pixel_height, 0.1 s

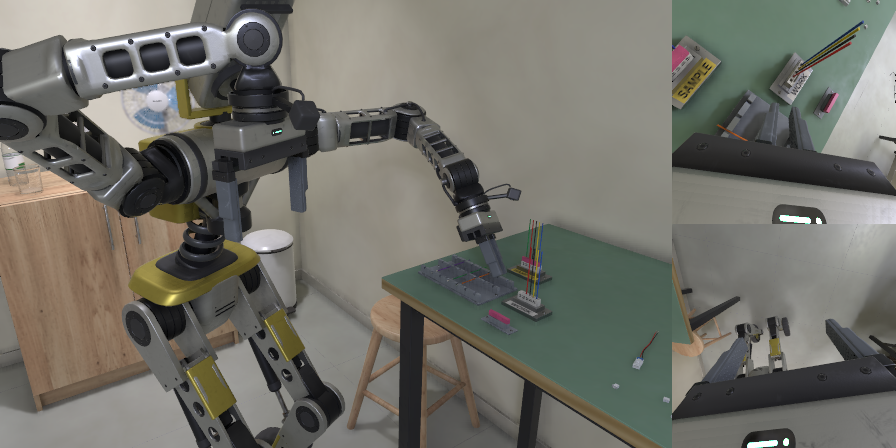R -91 220 627, 0 100 0, -57 0 -82, 110. L 315 475 983, 30 82 -48, -56 -26 -79, 16. Base. Camera 534, -1 35 94, 100 3 0

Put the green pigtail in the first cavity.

R267215314 L493268059504489515500 B500500500
